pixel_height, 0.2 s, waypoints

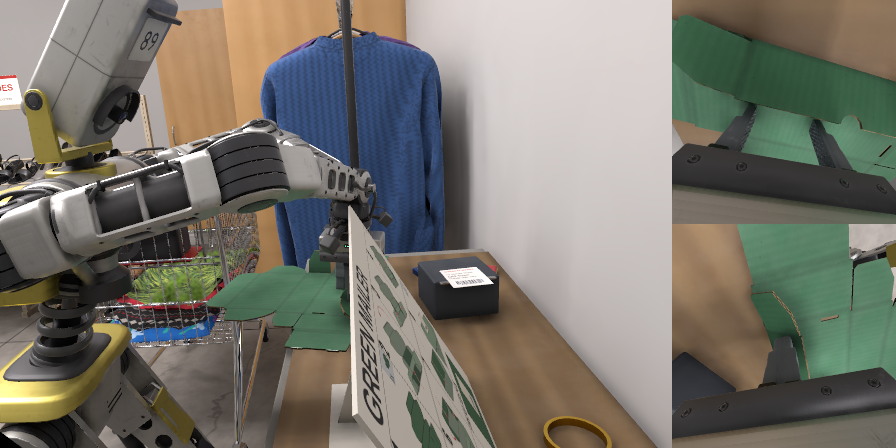R 7 369 841, -3 100 7, -97 -5 25, 0. L -9 396 1001, -8 100 2, -22 0 -98, 70. Base. Camera 423, -2 27 96, 100 7 0

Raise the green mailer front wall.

R372293063489500496500 L344283008500501501501 B500500500
